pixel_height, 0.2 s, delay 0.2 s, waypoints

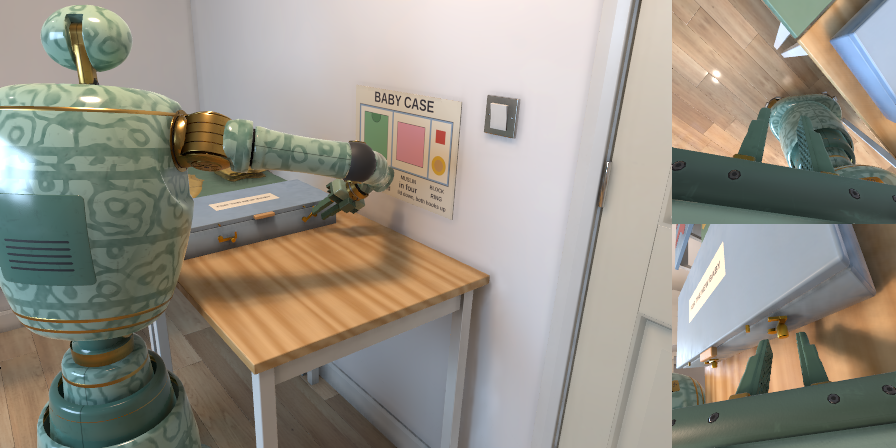R -44 529 1469, -75 61 26, 65 60 46, 28. L -650 431 1380, 11 99 8, 92 -7 -39, 30. Base. Camera 592, 0 36 93, 100 0 0

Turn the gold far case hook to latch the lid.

R316214054499500503500 L091188161500500500500 B501500500
